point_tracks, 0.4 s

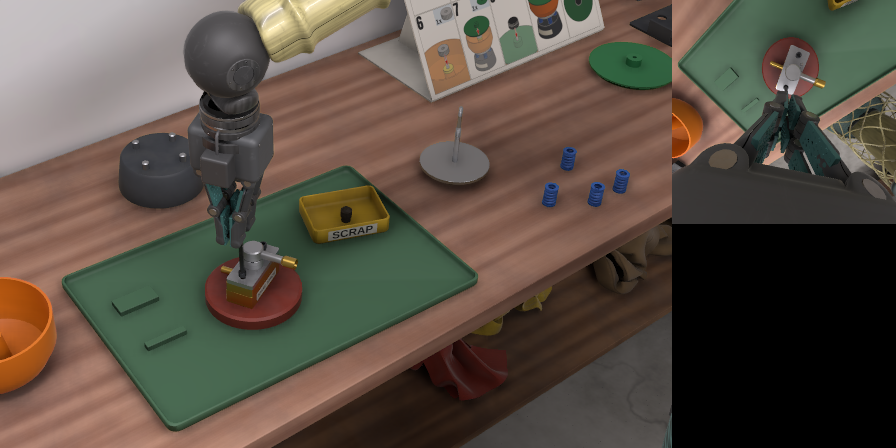R -116 -2 1251, -2 74 68, 95 23 -22, 4. Camera 957, 3 -77 -63
0: (230.3, 139.5, 1.170)
1: (225.0, 218.8, 1.254)
2: (244.1, 223.5, 1.249)

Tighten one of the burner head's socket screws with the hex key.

0: (229.6, 131.6, 1.184)
1: (226.0, 213.6, 1.264)
2: (238.1, 221.0, 1.254)
